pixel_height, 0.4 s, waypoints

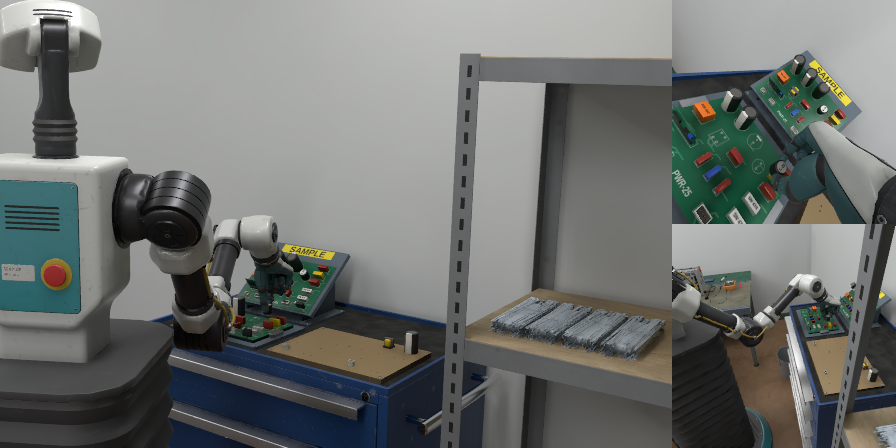R -145 536 1900, 1 100 3, 23 -4 97, 9, tips 15 29 124, 15 61 125, 7 44 65, -10 43 57, -22 41 52. Base. Camera 590, 0 18 98, 100 -3 0

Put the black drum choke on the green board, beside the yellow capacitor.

R259309038500483501491t500508498i501493498m500500500r500500500l500500500 B500500500
